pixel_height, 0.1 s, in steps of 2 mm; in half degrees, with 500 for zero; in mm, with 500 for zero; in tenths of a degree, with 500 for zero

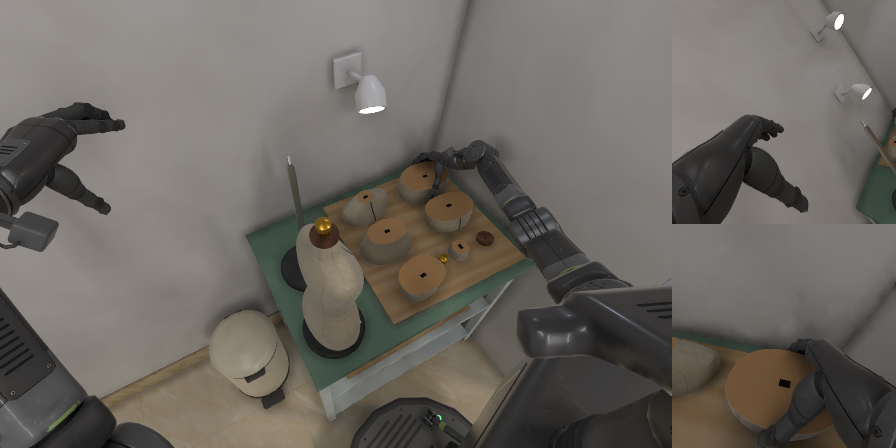R 262 854 836, -45 88 -11, -30 -3 95, 96, tips 16 -22 117, 21 111 120, 4 113 121, -12 115 117, -28 117 93. L -325 324 354, 9 82 57, -13 57 -81, 96, tips 15 12 123, 21 -106 124, 4 -106 125, -13 -107 122, -28 -104 102. Base. Camera 1640, -3 80 60, 100 3 0

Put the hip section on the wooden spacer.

R421177393500500500500t500505502i500494502m500494502r500500500l500500500 L106164658500500500500 B500500500
